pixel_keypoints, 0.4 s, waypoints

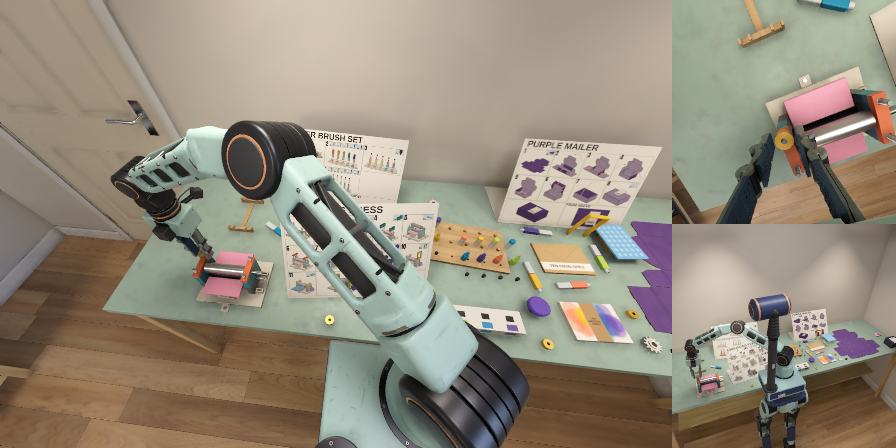R -389 77 720, 0 60 80, 98 18 -13, 32. Base. Head 6 53. Camera 756, 0 -60 -80

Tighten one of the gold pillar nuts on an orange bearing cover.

R344502501356547481373531519 B500500500
